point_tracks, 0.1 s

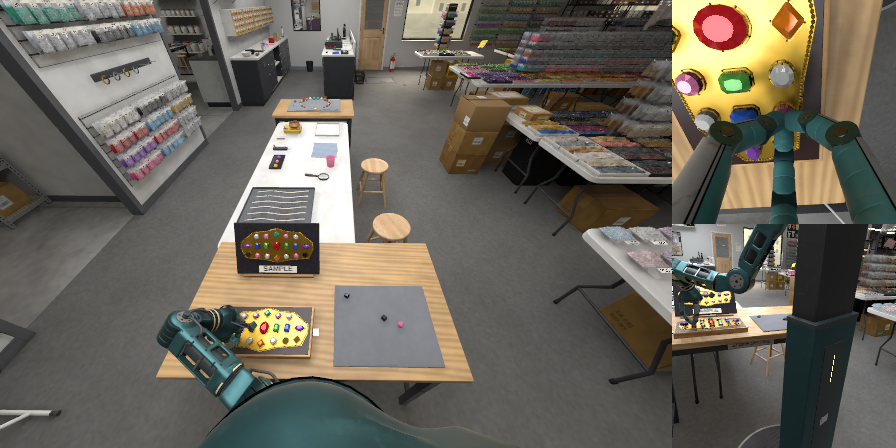R -328 368 728, 0 71 71, -59 57 -57, 0, tips 0 -7 153, 7 4 153, -7 4 154. Base. Head -19 45. Camera 833, 0 -71 -71
0: (220.7, 321.8, 0.643)
1: (236.5, 333.7, 0.734)
2: (231.3, 339.0, 0.722)
3: (0.000, -0.007, 0.153)
4: (0.007, 0.004, 0.153)
5: (-0.007, 0.004, 0.154)
base: (0.000, 0.000, 0.000)
head: (-0.339, 0.786)

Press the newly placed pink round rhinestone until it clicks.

0: (222.2, 323.0, 0.649)
1: (237.7, 334.7, 0.740)
2: (232.5, 340.0, 0.728)
3: (0.000, -0.002, 0.151)
4: (0.002, 0.001, 0.150)
5: (0.000, 0.000, 0.150)
